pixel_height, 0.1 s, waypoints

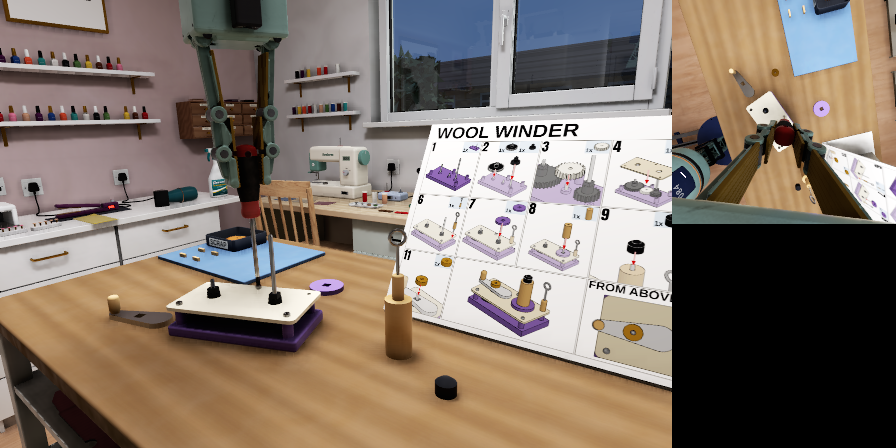R -125 51 599, 0 100 0, 88 0 48, 31. Base. Camera 270, -1 22 98, 100 4 0

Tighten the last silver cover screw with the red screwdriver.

R246168217500542500469 B499500500
